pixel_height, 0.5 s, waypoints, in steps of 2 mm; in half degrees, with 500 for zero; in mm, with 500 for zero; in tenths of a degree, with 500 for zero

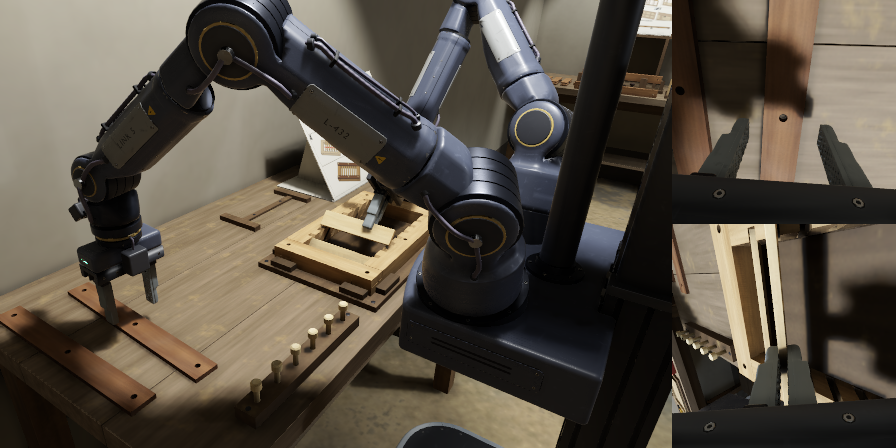R 80 442 896, -38 71 -59, 38 71 60, 6. L -314 472 647, 0 100 0, 60 0 80, 60. Base. Camera 1338, 1 44 90, 100 -2 0

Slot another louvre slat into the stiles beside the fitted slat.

R367229443500500500494 L131304433 B500500500
